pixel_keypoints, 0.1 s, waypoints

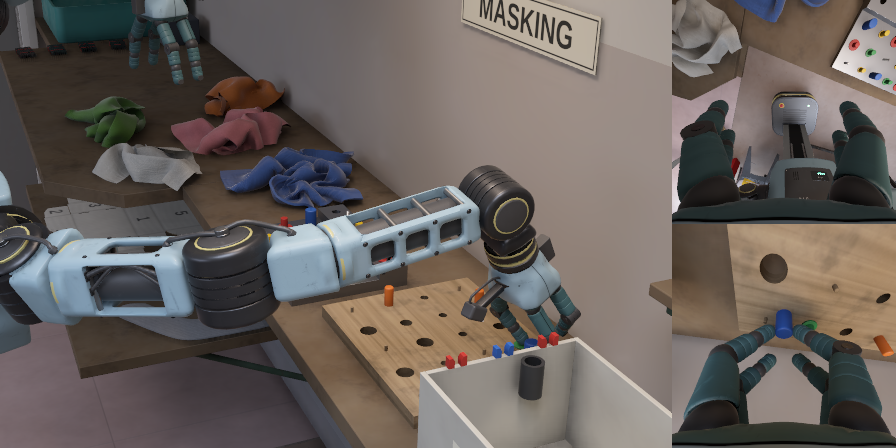R 257 134 1221, 36 72 60, -60 -32 74, 16, tips 19 -16 131, 19 16 131, -19 17 131, -19 -17 131. L -278 -256 1583, 0 92 40, 67 30 -68, 112, tips 19 66 131, 19 -66 131, -19 -66 131, -19 66 131. Base. Camera 667, 0 -92 -40

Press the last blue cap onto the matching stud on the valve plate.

R679565502708668507695658497t500503498i500494498m500494499r500506499 L324154500352276500308253500 B500500500
